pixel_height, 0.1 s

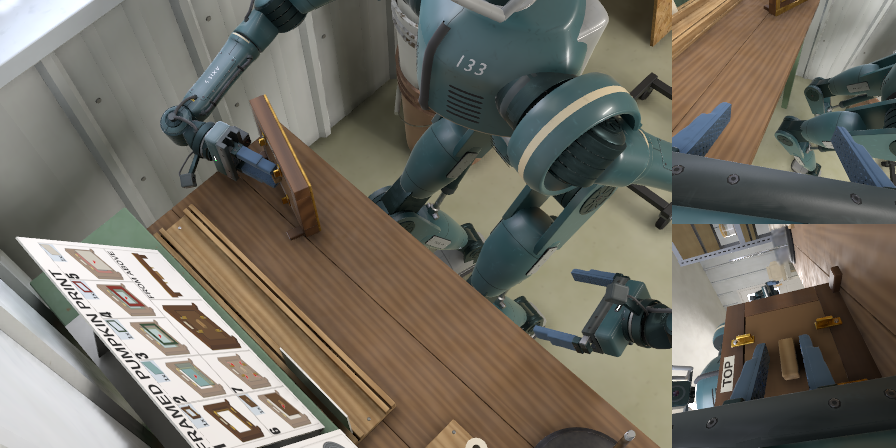R -230 1224 764, 83 0 -55, 0 100 0, 34. L 243 1202 487, -69 56 46, 59 7 80, 110. Base. Camera 1307, -8 88 47, 100 9 0

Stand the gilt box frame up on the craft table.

R269173083500500500500
